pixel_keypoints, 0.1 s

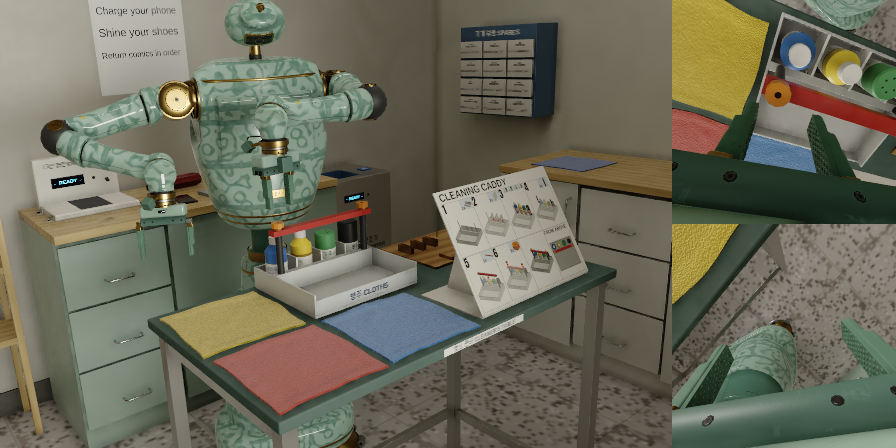R -431 73 1631, 7 99 11, -99 8 -7, 110. L -137 -54 1549, 7 96 26, 72 -23 65, 51. Base. Camera 610, -5 -96 -27

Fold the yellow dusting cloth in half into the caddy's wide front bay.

R327471500 L443391502457458503438468500 B500500500
